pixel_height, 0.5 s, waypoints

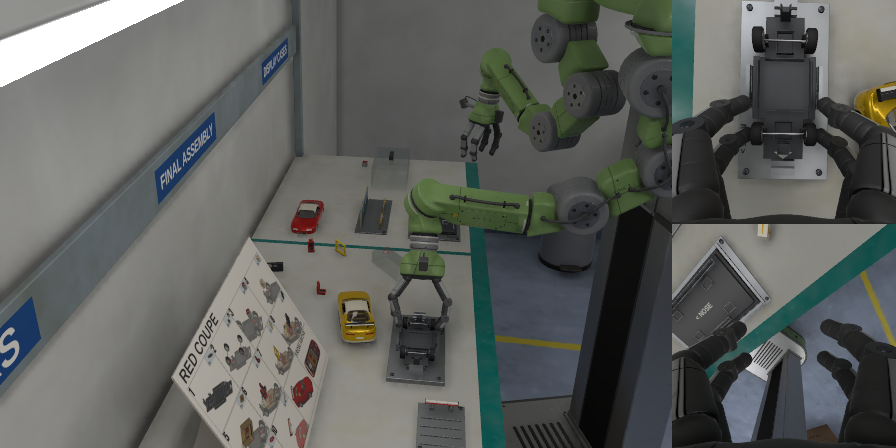R 409 715 1932, -10 100 0, 70 7 71, 72, tips 18 -44 147, 18 44 146, -18 44 146, -18 -44 146. L 172 834 1240, -7 89 -46, -99 0 14, 64, tips 18 40 146, 18 -40 147, -18 -40 147, -18 41 147. Base. Camera 875, 0 44 90, 100 0 0

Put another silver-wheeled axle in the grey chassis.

R477151161500500500501t500500499i500501500m500501500r500499500 L418321042499500500518t500509500i500491500m500491500r500508500 B500500500
